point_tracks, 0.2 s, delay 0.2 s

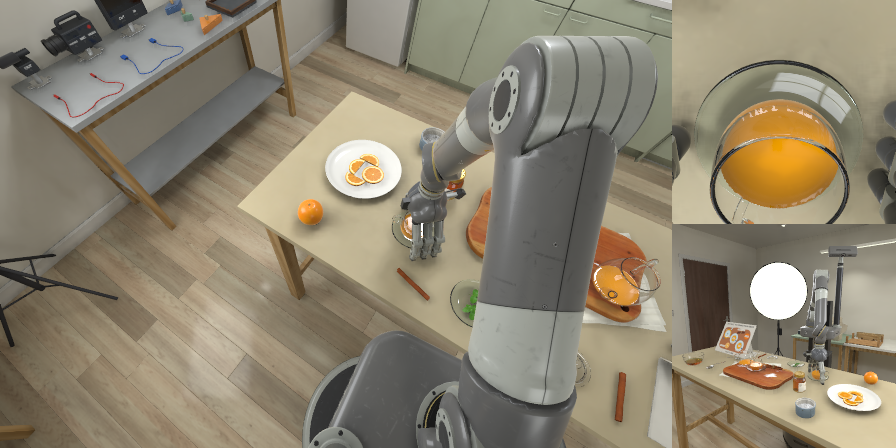R 230 12 918, 0 53 85, 17 84 -52, 144, tips 0 -84 177, 30 82 178, 0 83 179, -30 83 178. Base. Head 28 60. Camera 827, 0 -51 -86
0: (424.2, 202.9, 0.816)
1: (406.2, 204.2, 0.961)
2: (423.3, 252.1, 0.876)
3: (0.000, -0.084, 0.177)
4: (0.030, 0.082, 0.178)
5: (0.000, 0.083, 0.179)
6: (-0.030, 0.083, 0.178)
base: (0.000, 0.000, 0.000)
head: (0.486, 1.041)

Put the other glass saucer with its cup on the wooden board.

0: (423.7, 204.3, 0.822)
1: (406.2, 206.2, 0.965)
2: (422.4, 251.8, 0.884)
3: (0.000, -0.078, 0.178)
4: (0.030, 0.078, 0.179)
5: (0.000, 0.080, 0.179)
6: (-0.030, 0.078, 0.179)
base: (0.000, 0.000, 0.001)
head: (0.483, 1.040)
